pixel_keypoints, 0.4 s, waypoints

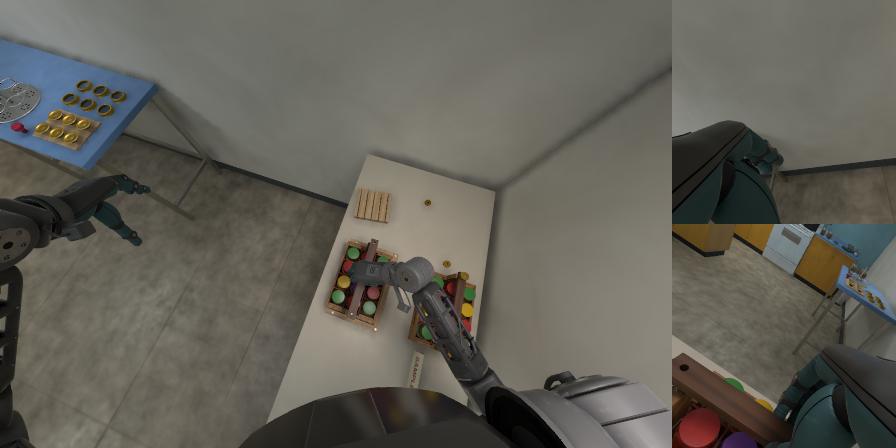R 85 187 736, -3 41 91, -96 -28 10, 21, tips 16 28 124, 21 64 125, 4 64 125, -12 63 122. L -411 -21 466, 0 34 94, 18 93 -33, 96, tips 15 12 123, 21 -106 124, 4 -106 125, -13 -107 122. Base. Camera 1722, 0 -34 -94

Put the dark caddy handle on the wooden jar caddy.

R529573520528585518521581516t500519494i500489497m500496499r500497499 L241440500 B500500500
